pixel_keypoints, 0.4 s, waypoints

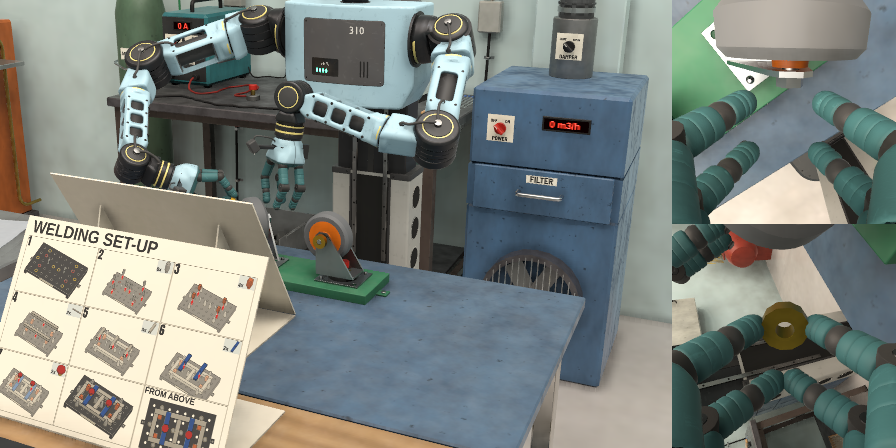R -236 -56 1917, 91 33 25, -39 89 25, 21, tips 19 -18 131, 19 19 131, -19 6 127, -19 -7 127. L -119 -51 1841, -15 96 24, -49 -28 83, 32, tips 18 24 131, 19 -24 131, -19 -24 131, -19 24 131. Base. Camera 1495, 1 -95 -33

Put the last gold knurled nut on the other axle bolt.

R315477503369472484369490482t500511496i500482492m500496498r500504498 L448383505436462503446470506t500499500i500500500m500500500r500500500 B500500500
